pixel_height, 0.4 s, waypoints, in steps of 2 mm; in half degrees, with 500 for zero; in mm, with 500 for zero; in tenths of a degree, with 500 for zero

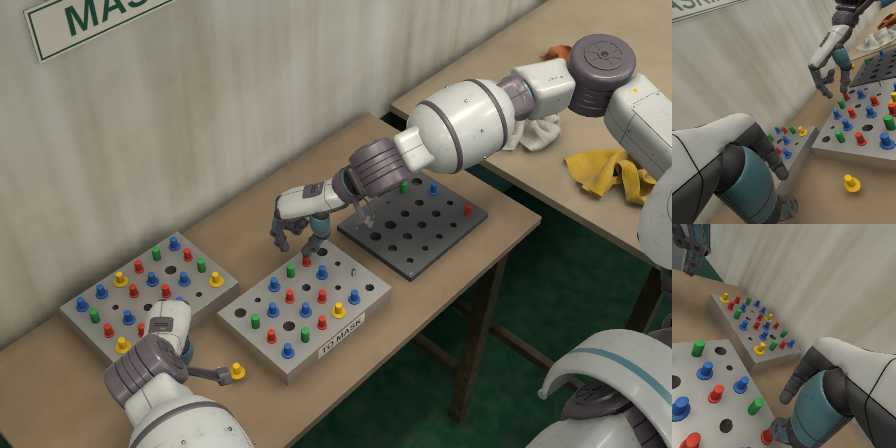R -58 1124 1022, -13 99 2, -97 -13 19, 9, tips 21 37 153, 23 80 155, 9 55 93. L -235 1085 751, -3 97 23, 13 23 -96, 11, tips 21 -36 153, 23 -80 155, 9 -54 93. Base. Camera 2031, 1 72 69, 100 -1 0

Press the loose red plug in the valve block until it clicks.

R295247450500500500502t500498501i500499500m500500500 L179352472500500500501t500500500i500500500m500500500 B500500500
